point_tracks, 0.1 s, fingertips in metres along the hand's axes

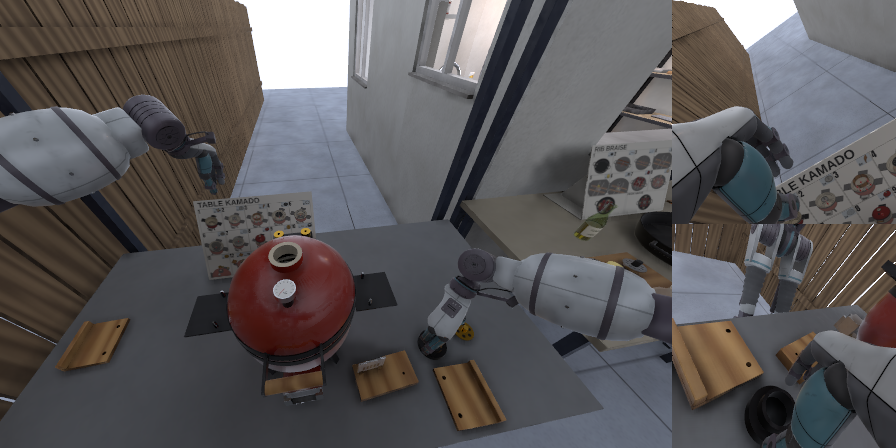R 290 332 651, 0 75 66, -78 41 -47, 50, tips 22 10 153, 22 106 155, 9 54 93. L -387 -128 716, 0 75 66, 18 65 -74, 34, tips 22 -31 153, 34 -85 154, 9 -85 154. Base. Head 12 41. Camera 729, 0 -75 -66
0: (448.5, 318.0, 0.572)
1: (441.2, 329.7, 0.668)
2: (427.6, 345.4, 0.635)
3 thumb: (0.022, 0.010, 0.153)
4 index: (0.022, 0.106, 0.155)
5 middle: (0.009, 0.054, 0.093)
10: (198.9, 146.4, 0.637)
11: (212.0, 187.6, 0.696)
12: (215.6, 178.9, 0.736)
13 thumb: (0.022, -0.031, 0.153)
14 index: (0.034, -0.085, 0.154)
15 middle: (0.009, -0.085, 0.154)
base: (0.000, 0.000, 0.000)
head: (0.201, 0.721)

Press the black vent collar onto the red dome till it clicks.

0: (447.3, 319.9, 0.578)
1: (440.3, 331.1, 0.674)
2: (426.7, 346.8, 0.641)
3 thumb: (0.021, 0.010, 0.153)
4 index: (0.022, 0.107, 0.155)
10: (198.9, 146.6, 0.638)
11: (212.0, 187.7, 0.697)
12: (215.7, 179.1, 0.736)
14 index: (0.033, -0.085, 0.154)
head: (0.199, 0.721)
